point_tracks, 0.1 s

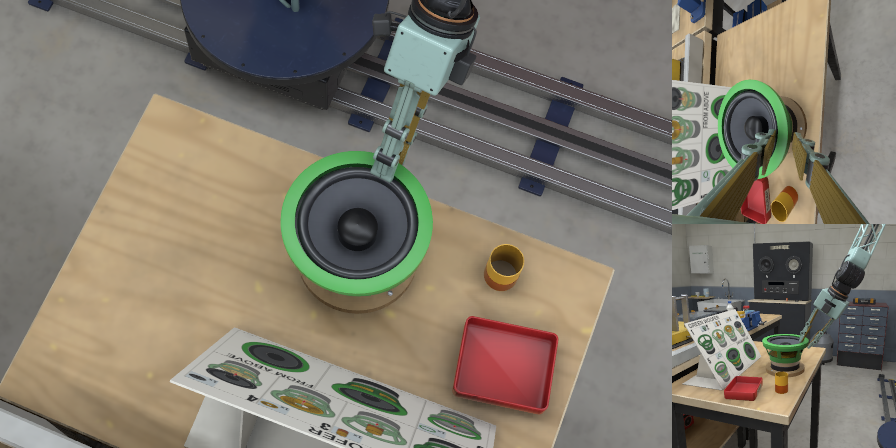R 81 -99 1640, -24 72 65, 41 -53 74, 34. Camera 1661, 0 -35 -94
0: (414.1, 90.4, 1.562)
1: (383.6, 164.8, 1.620)
2: (397.3, 146.8, 1.660)

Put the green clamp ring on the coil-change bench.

0: (414.0, 90.1, 1.562)
1: (387.9, 158.8, 1.633)
2: (393.0, 152.1, 1.648)
